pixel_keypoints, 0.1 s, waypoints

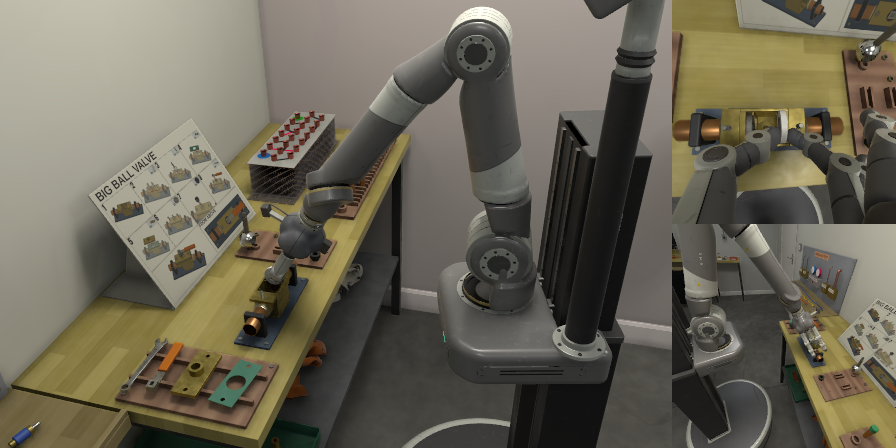R -124 102 1458, -40 62 67, 36 -57 74, 4, tips 0 -15 175, 30 98 176, 0 12 178, -30 105 172. Base. Camera 932, -4 -85 -52

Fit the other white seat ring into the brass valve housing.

R463514497440568495446556499t500497500i500500500m500502500r500501500 B500500500
